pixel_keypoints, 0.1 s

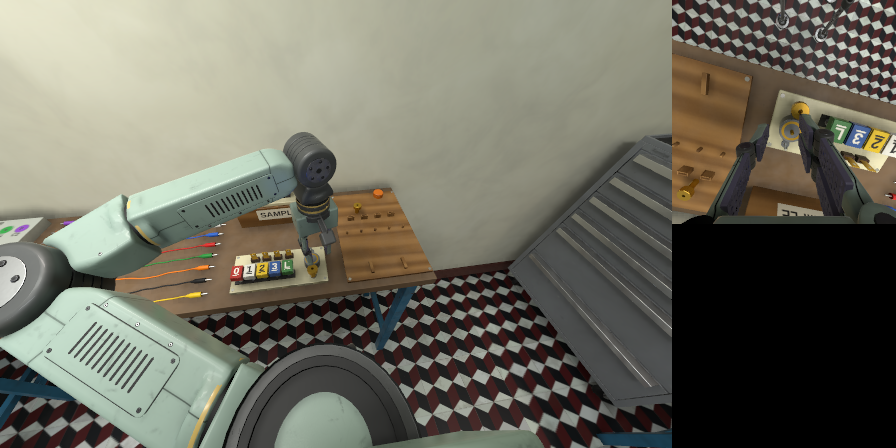R -44 64 541, -1 68 73, -92 29 -28, 38. Base. Head -7 47. Camera 517, 0 -68 -73

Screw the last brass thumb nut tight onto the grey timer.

R488469550497512552481531532 B500500500 E500499
